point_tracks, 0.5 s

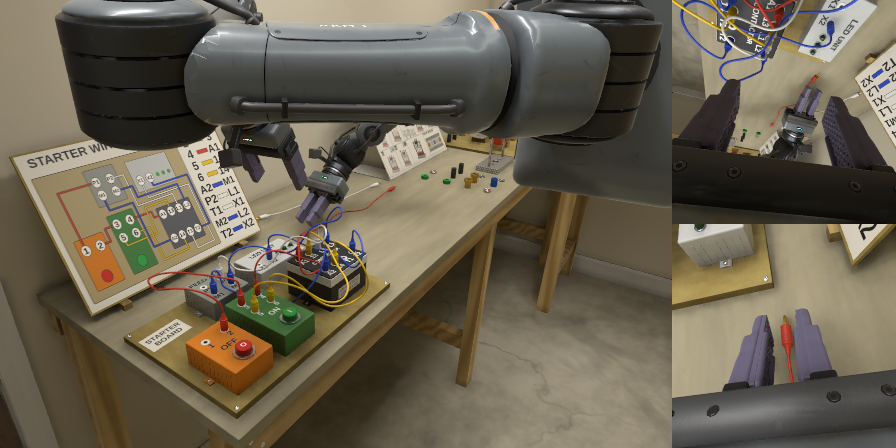R -71 -13 1155, -50 81 -31, -78 -27 56, 22. L -97 -81 802, 22 59 77, -90 -19 40, 75. Base. Camera 1353, 0 -90 -43
0: (330.5, 178.6, 1.191)
1: (312.1, 219.8, 1.143)
2: (299.0, 215.1, 1.166)
10: (251.6, 120.6, 0.709)
11: (253.7, 170.8, 0.821)
12: (301.5, 179.2, 0.783)
base: (0.000, 0.000, 0.000)

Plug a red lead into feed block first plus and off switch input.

0: (333.1, 192.9, 1.207)
1: (311.9, 230.8, 1.150)
2: (299.2, 225.8, 1.174)
10: (251.8, 120.7, 0.709)
11: (253.8, 171.0, 0.821)
12: (301.7, 179.3, 0.783)
